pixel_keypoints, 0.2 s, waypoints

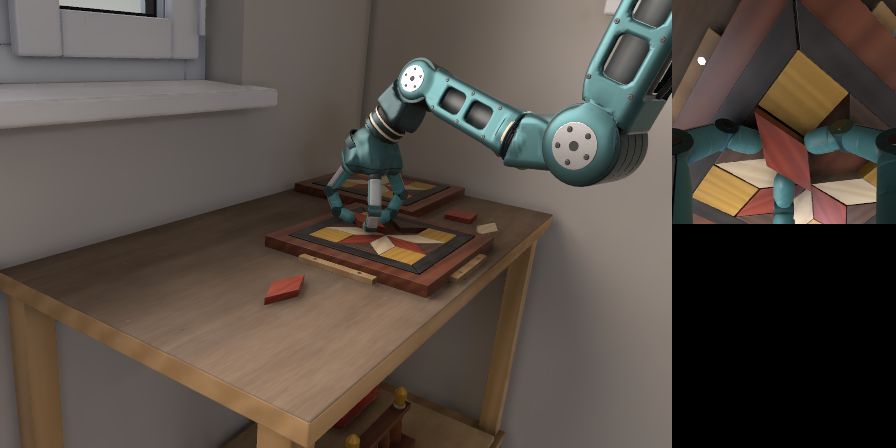R 48 4 947, -8 94 32, 90 21 -38, 39, tips 0 -28 136, 24 14 136, -24 14 136. Base. Camera 308, 8 -95 -30

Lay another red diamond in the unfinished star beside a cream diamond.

R536393500513497499544507501t500500499m500501500 B500500500
